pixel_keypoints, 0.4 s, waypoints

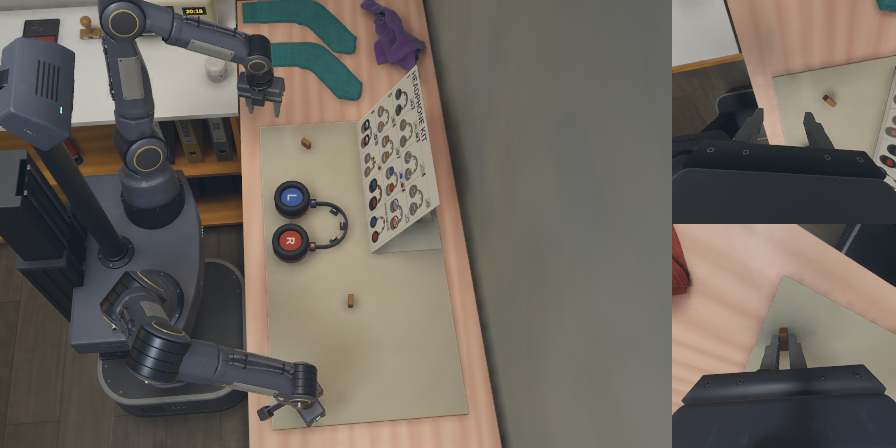R -72 417 1652, 0 45 89, -57 -73 37, 12. L -186 -296 1891, -1 44 90, 98 16 -7, 58. Base. Camera 1706, 1 -45 -90

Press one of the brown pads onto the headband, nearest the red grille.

R465751500470776501464764499 L424286500 B500500500
